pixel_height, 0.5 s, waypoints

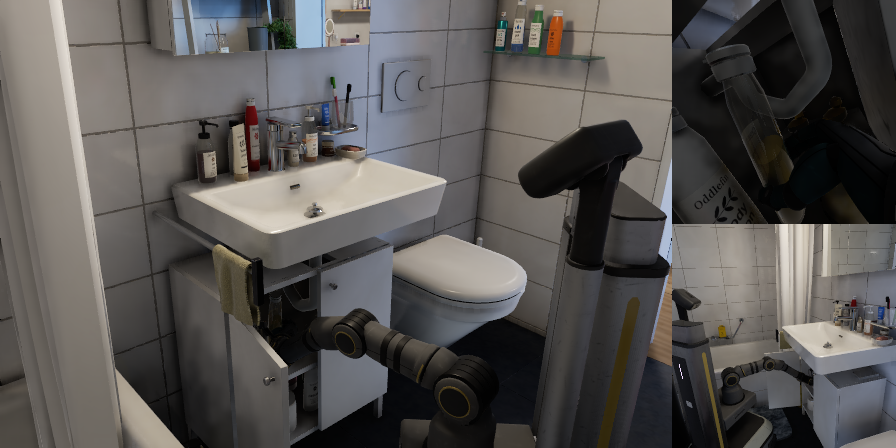R -173 896 1465, -58 31 75, 78 -5 62, 41, tips 12 11 104, 18 64 105, 3 65 105. Camera 981, 0 36 93, 100 0 0

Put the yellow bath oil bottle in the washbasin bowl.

R283323135499490504485t503529493i499481495m500487497
